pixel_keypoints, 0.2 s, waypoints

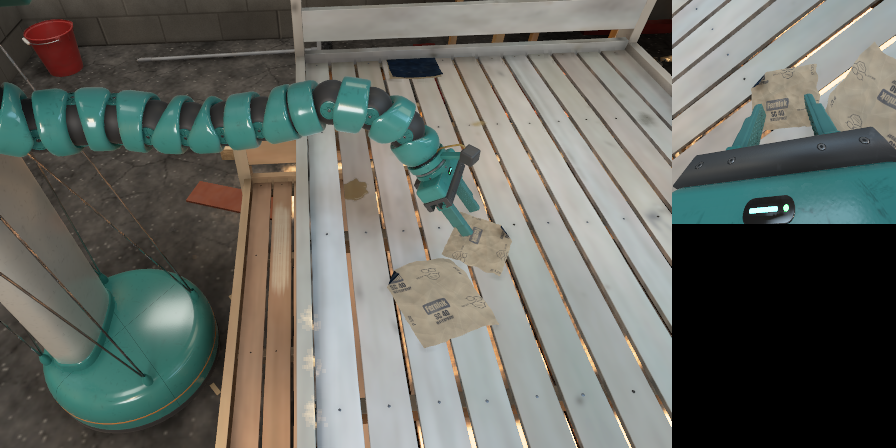R 244 -12 870, 61 69 39, -37 69 -62, 55. Camera 1144, -1 -68 -73

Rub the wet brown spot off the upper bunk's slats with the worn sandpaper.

R599434519636484518629525519
